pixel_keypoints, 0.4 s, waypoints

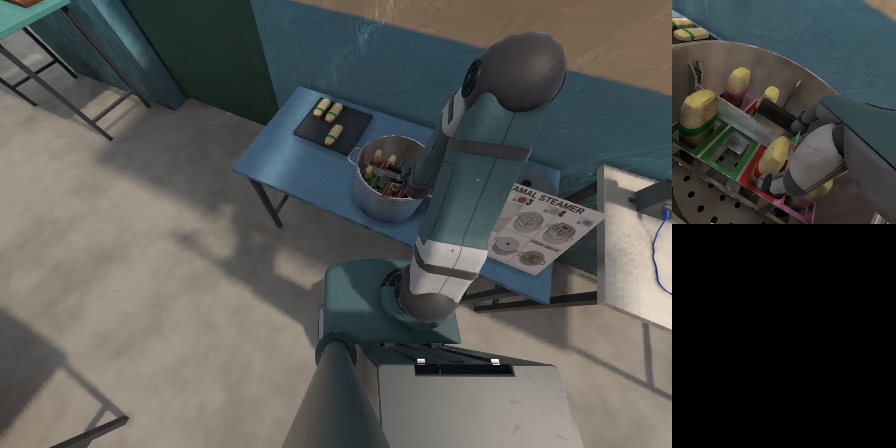R 229 -156 857, -20 25 95, 47 -82 31, 33, tips 15 14 125, 15 80 125, 6 44 74. Base. Head 0 66. Camera 890, 0 -41 -91

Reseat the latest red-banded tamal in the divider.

R574418515555450511561431515t500500500i500499500m500500499 B500500500
